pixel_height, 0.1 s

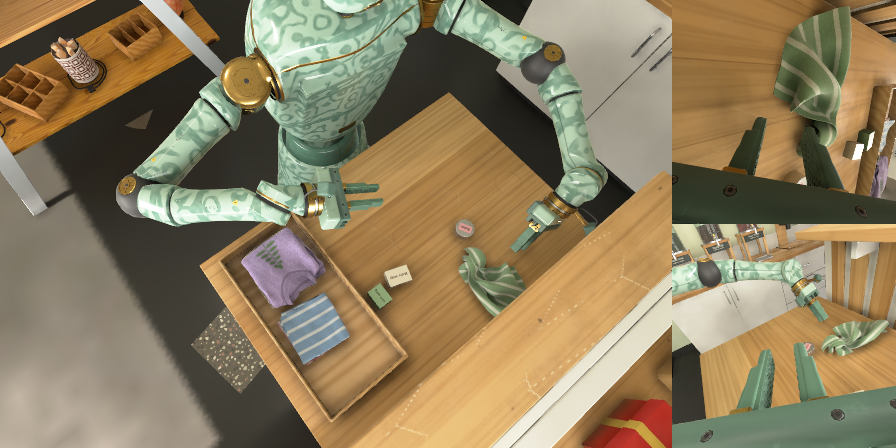R 73 736 332, 93 31 21, 22 0 -98, 22. L 459 959 292, -45 73 -51, -71 -64 -30, 37. Base. Camera 1011, -1 94 34, 100 1 0

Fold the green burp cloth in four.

R373194275 L519247053494510492500 B500500500
